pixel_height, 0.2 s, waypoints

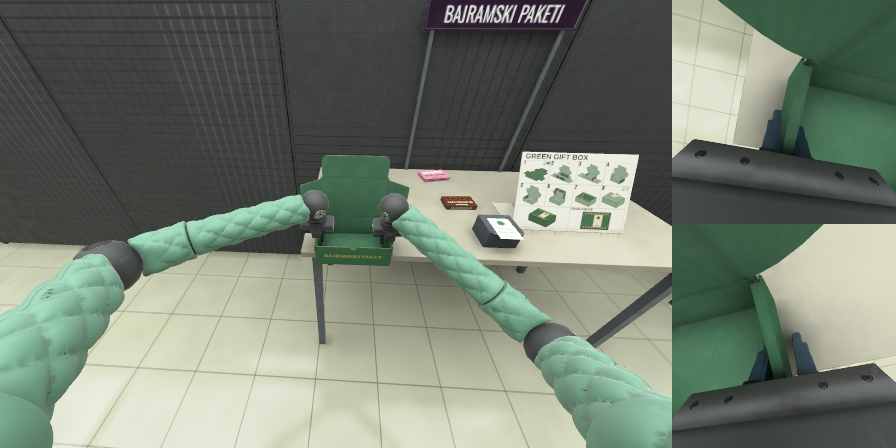R 187 622 681, 7 94 34, 100 -6 -6, 24. L -61 621 695, 2 94 33, 100 0 -5, 9. Base. Camera 645, 0 62 78, 100 0 0

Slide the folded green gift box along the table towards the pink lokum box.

R386243001506500493505 L318238019502501500496 B500500500
